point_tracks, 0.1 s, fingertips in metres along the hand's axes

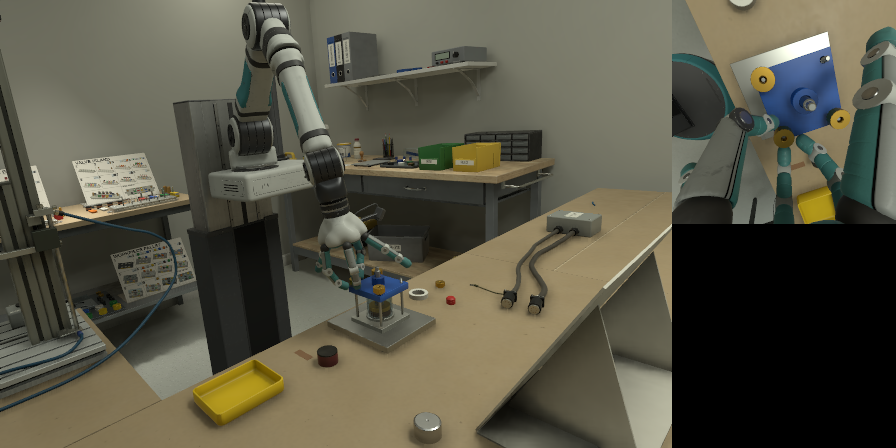R 40 119 940, 26 94 23, -47 33 -82, 31, tips 0 -23 146, 112 -37 129, 14 19 147, -14 19 147, -113 -37 129. Camera 465, -8 -97 -25
0: (339.3, 226.1, 0.913)
1: (358.4, 273.0, 0.961)
2: (348.1, 283.2, 0.919)
3 thumb: (0.000, -0.023, 0.146)
4 index: (0.112, -0.037, 0.129)
5 middle: (0.014, 0.019, 0.147)
6 ring: (-0.014, 0.019, 0.147)
7 little: (-0.113, -0.037, 0.129)

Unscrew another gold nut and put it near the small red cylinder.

0: (339.2, 226.1, 0.913)
1: (362.5, 273.2, 0.953)
2: (344.2, 282.9, 0.927)
3 thumb: (0.000, -0.024, 0.146)
4 index: (0.113, -0.037, 0.129)
7 little: (-0.112, -0.036, 0.130)
